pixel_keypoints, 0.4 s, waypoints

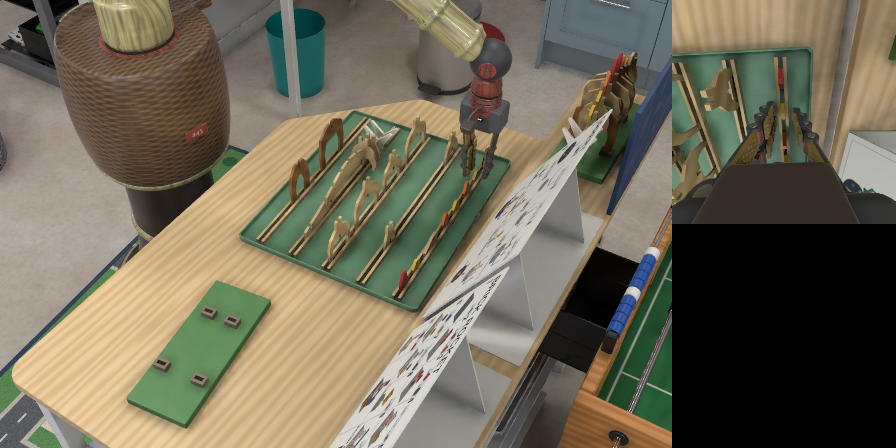R 313 -125 1698, 4 70 71, 86 34 -38, 26. Base. Camera 1171, -3 -71 -71

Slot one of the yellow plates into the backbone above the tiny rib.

R645352501635413498643418504 B500500500
